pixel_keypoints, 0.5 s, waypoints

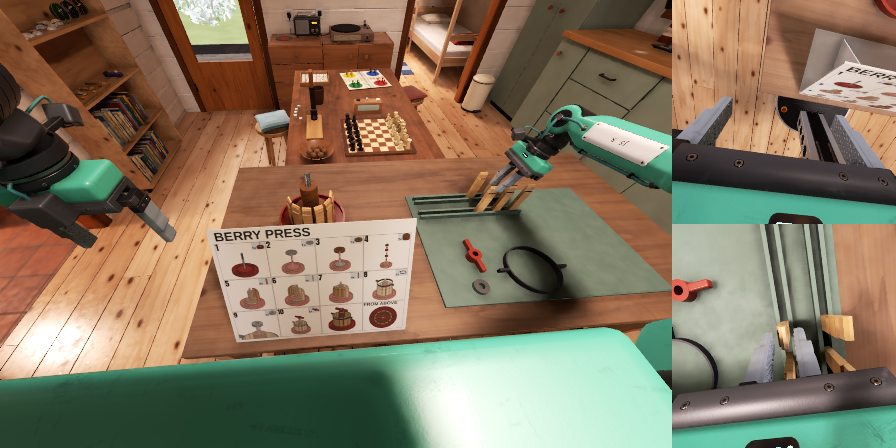R 505 -122 700, -34 59 73, -8 -79 61, 22. L -320 18 342, 0 62 79, 100 -7 5, 110. Base. Camera 617, 0 -62 -79

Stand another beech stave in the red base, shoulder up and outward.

R695397511659448519656441500 L212423500335512499247520501 B500500500
